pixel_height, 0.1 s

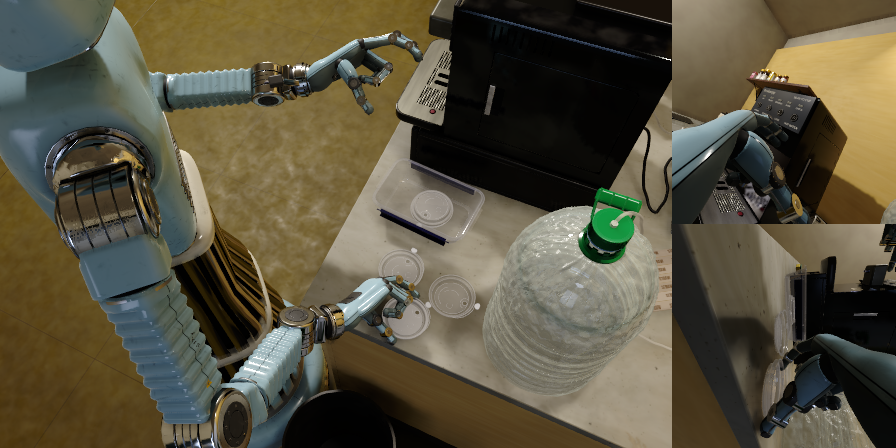R 51 1161 460, 65 67 -36, 51 -4 86, 50, tips 18 39 130, 25 143 131, 7 69 81, -9 63 73, -21 61 63. L 43 879 813, 70 24 -67, -70 39 -60, 108, tips 16 -23 126, 26 -155 127, 7 -155 127, -10 -63 72, -21 -61 63. Camera 1183, -6 86 50, 100 7 0

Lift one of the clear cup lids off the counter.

R401314021500500500485t501505500i501495501m500500500r500500499l500499500 L390081304500501502500t500500500i500500500r500500500l501500500
